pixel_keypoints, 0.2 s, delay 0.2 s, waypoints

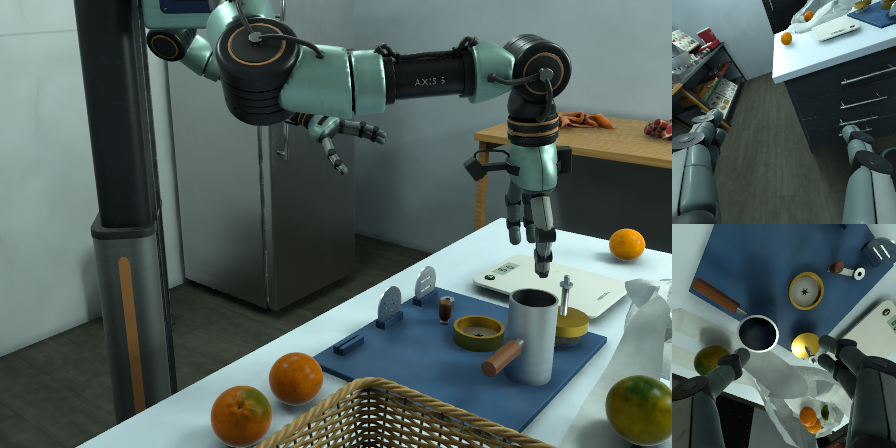R 254 31 929, 11 91 40, -1 -40 92, 75, tips 0 -47 145, 12 46 146, -12 46 146. L 61 -171 1708, 76 57 -31, -64 57 -52, 126, tips 0 75 145, 12 -74 147, -12 -74 147. Base. Camera 510, -1 -95 -33

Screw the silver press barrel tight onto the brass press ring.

R707424483736577484668545468t500500500i500500500m500500500 L486352500505416500543369500 B500500500
